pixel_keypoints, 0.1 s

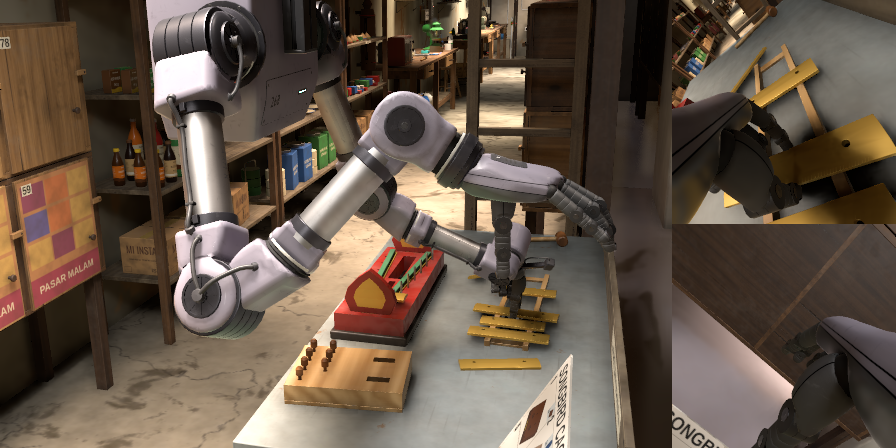R 246 33 878, 37 91 17, 91 -32 -25, 96, tips 15 -12 123, 26 105 124, 5 106 125, -16 106 122, -40 102 103. L 408 198 1768, 3 96 28, -20 28 -94, 20, tips 12 -22 124, 22 -69 125, 5 -45 63, -12 -42 56, -28 -40 51. Base. Camera 728, -3 -96 -29

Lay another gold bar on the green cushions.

R679395500 L678547499676624503676618495t508465487i497534485m500500500r500501500l500500500 B500500500
